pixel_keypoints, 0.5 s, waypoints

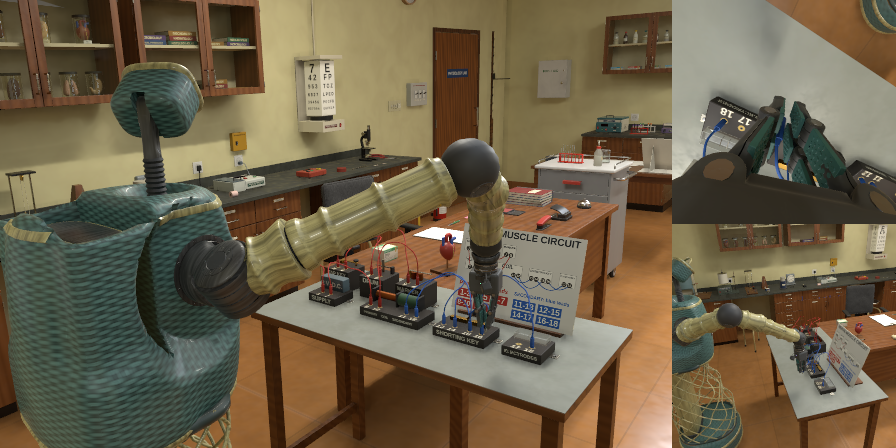R 421 266 1665, 7 95 30, -87 -8 48, 10. Base. Camera 817, -4 -97 -24

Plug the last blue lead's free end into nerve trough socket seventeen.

R657581491667628508660625507 B500500500
